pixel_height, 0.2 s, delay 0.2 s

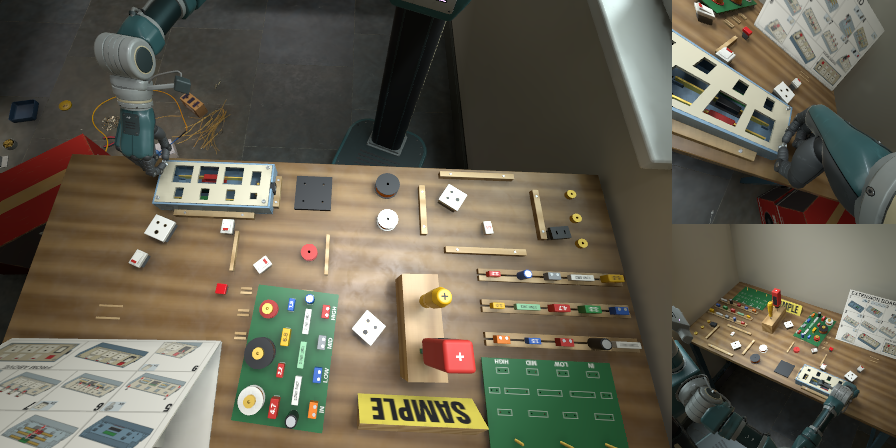R -389 623 359, -3 100 -3, -17 -3 -98, 0, tips 17 35 106, 19 57 108, 7 44 72, -10 40 64, -21 39 58. Base. Camera 667, 0 95 33, 100 -1 0

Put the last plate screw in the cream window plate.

R164164042500500500501t500501500i500500499m500500500r500500500l500500500 B500500500
